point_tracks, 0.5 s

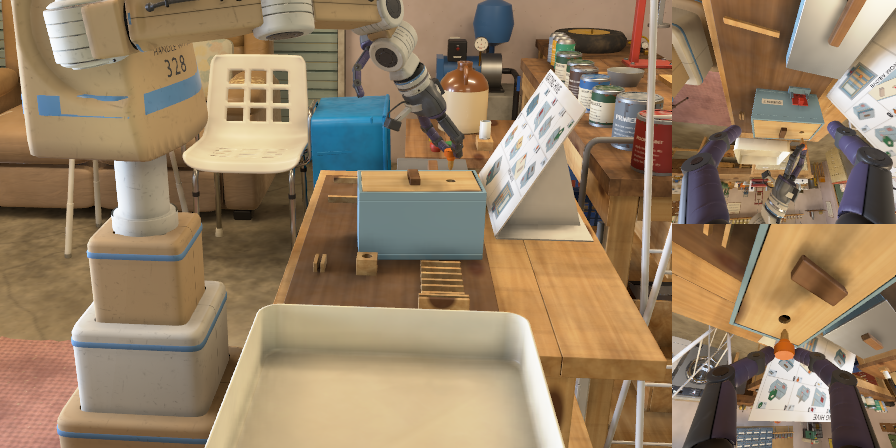R 210 -138 1509, 48 69 54, -49 -31 82, 19, tips 0 -18 146, 0 18 146. L 108 -279 1710, 11 97 -20, 98 -7 18, 102, tips 0 60 146, 0 -59 147. Base. Camera 608, 0 -94 -35
0: (421.8, 97.4, 1.443)
1: (456.1, 150.3, 1.493)
2: (443.3, 145.3, 1.525)
3: (0.000, -0.018, 0.146)
4: (0.000, 0.018, 0.146)
10: (380.2, 34.9, 1.735)
11: (415.4, 87.2, 1.721)
12: (358.4, 89.7, 1.699)
13: (0.000, 0.060, 0.146)
14: (0.000, -0.059, 0.147)
base: (0.000, 0.000, 0.000)

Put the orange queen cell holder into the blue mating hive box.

0: (423.5, 102.4, 1.447)
1: (455.9, 153.5, 1.503)
2: (447.9, 150.4, 1.523)
3: (0.000, -0.006, 0.141)
4: (0.000, 0.000, 0.139)
10: (380.2, 35.1, 1.734)
11: (415.6, 87.4, 1.720)
12: (358.1, 90.0, 1.699)
